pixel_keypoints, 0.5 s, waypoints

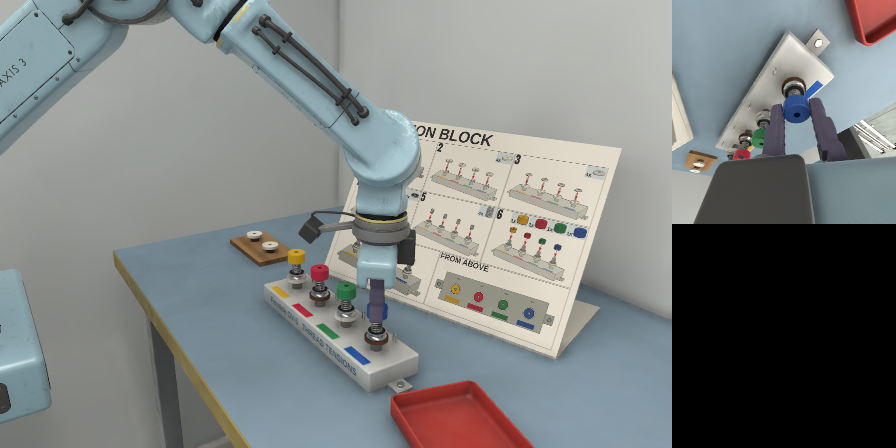R 54 98 716, -1 94 34, -13 33 -93, 25. Camera 427, 0 -94 -34

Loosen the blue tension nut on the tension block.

R534483490524614469538620515
